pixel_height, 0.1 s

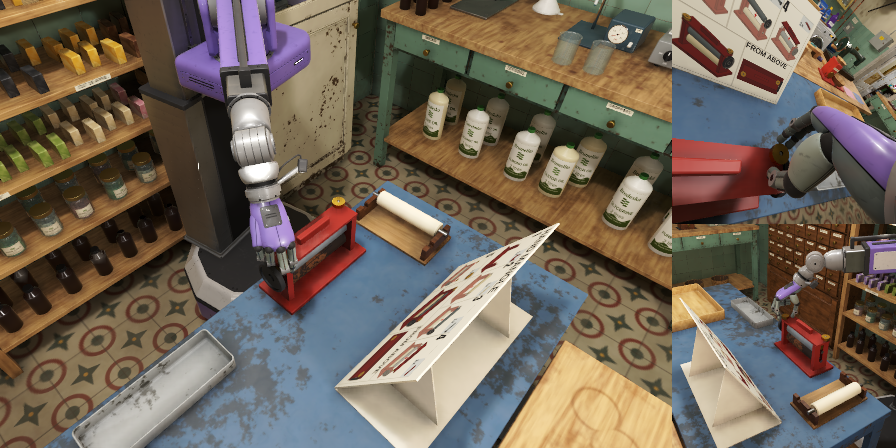R -92 708 583, -1 100 5, 32 5 -95, 37, tips 15 21 122, 24 73 123, 6 73 123, -9 32 78, -18 32 70. Base. Camera 852, 1 72 69, 100 -2 0

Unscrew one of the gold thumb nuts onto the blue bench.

R284258144498556501499t500500500i500501500m500500500r500500500l500500501 B500500500
